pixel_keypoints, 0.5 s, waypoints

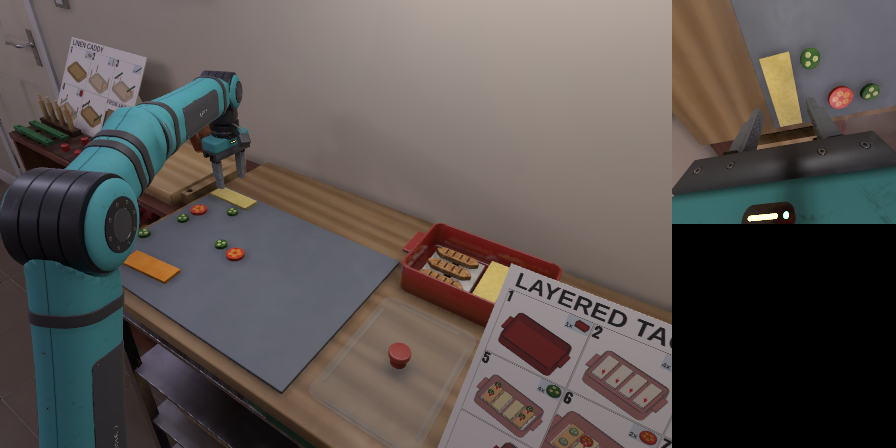R -267 -116 1116, -3 82 57, -57 46 -68, 60. Camera 620, 3 -82 -57

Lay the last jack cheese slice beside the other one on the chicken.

R392392525408446523386466524
